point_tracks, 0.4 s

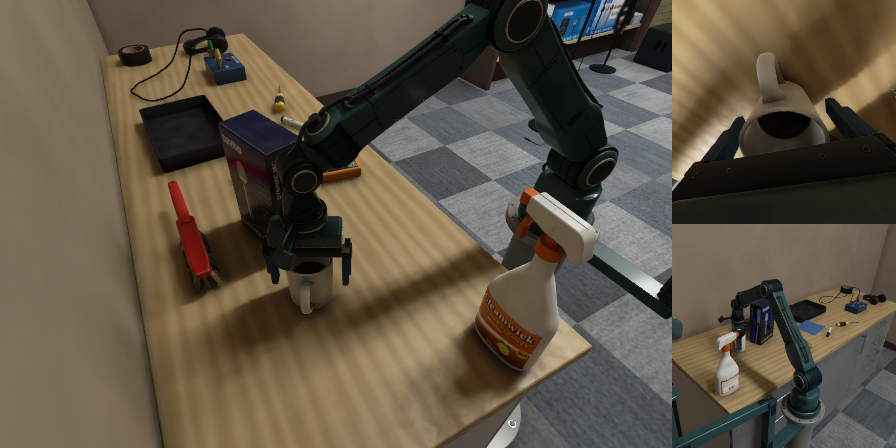R -44 90 655, 3 74 68, -100 -1 5, 110. Camera 555, -2 -74 -68
0: (303.8, 224.0, 0.574)
1: (347.2, 276.1, 0.652)
2: (271.9, 274.7, 0.658)

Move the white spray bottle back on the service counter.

0: (302.8, 201.6, 0.552)
1: (347.7, 260.0, 0.627)
2: (269.2, 259.9, 0.631)
